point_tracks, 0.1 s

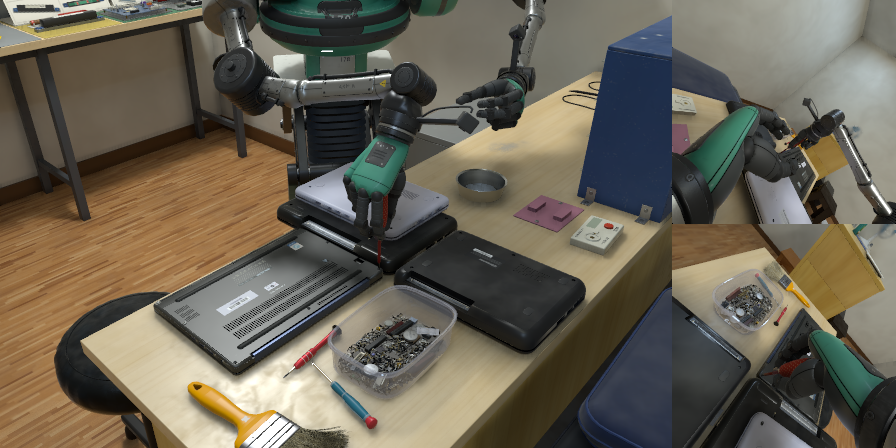R 69 6 938, 1 82 58, -59 47 -66, 9, tips 15 33 124, 24 57 124, 6 58 124, -10 43 56, -22 42 51. L 248 -215 1085, -89 27 -38, -46 -42 78, 42, tips 15 -18 124, 23 -75 126, 6 -75 125, -10 -40 66, -21 -39 60. Base. Camera 584, -2 -86 -51
0: (381.8, 158.8, 0.869)
1: (384.3, 222.3, 0.947)
2: (374.0, 231.2, 0.928)
3: (0.015, 0.033, 0.124)
4: (0.024, 0.057, 0.124)
5: (0.006, 0.058, 0.124)
6: (-0.010, 0.043, 0.056)
7: (-0.022, 0.042, 0.051)
10: (524.1, 90.5, 1.130)
11: (462.1, 98.7, 1.109)
12: (484.1, 107.7, 1.061)
13: (0.015, -0.018, 0.124)
14: (0.023, -0.075, 0.126)
15: (0.006, -0.075, 0.125)
16: (-0.010, -0.040, 0.066)
17: (-0.021, -0.039, 0.060)
base: (0.000, 0.000, 0.000)

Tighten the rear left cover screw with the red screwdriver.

0: (381.9, 160.7, 0.869)
1: (383.4, 225.1, 0.945)
2: (375.2, 231.0, 0.933)
3: (0.016, 0.047, 0.120)
4: (0.022, 0.051, 0.122)
5: (0.005, 0.050, 0.121)
6: (-0.010, 0.044, 0.056)
7: (-0.021, 0.042, 0.050)
10: (524.1, 90.6, 1.130)
11: (462.0, 98.8, 1.109)
12: (484.1, 107.9, 1.060)
13: (0.015, -0.018, 0.125)
16: (-0.010, -0.041, 0.066)
